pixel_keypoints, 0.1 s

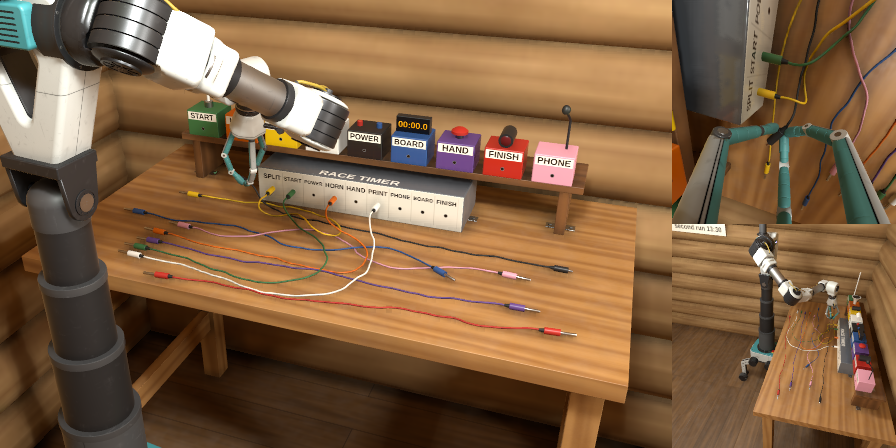R -222 -105 1845, -10 77 63, -61 45 -65, 7, tips 0 -15 199, 4 4 196, -7 4 198. Base. Camera 856, -1 -88 -47

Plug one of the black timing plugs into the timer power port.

R419373488423432488416436492t501521492i496488496m505487496 B500500500
